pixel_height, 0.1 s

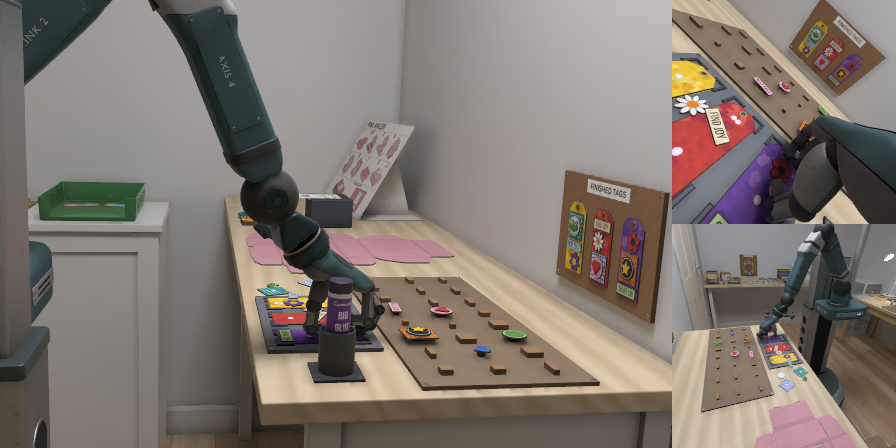R 22 342 1030, -1 100 5, 96 0 27, 22, tips 17 21 107, 17 73 108, 6 43 74. Base. Camera 343, 1 17 99, 100 -4 0

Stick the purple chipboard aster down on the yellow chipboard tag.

R341330010t500500500i500499500m500500500 B500500500
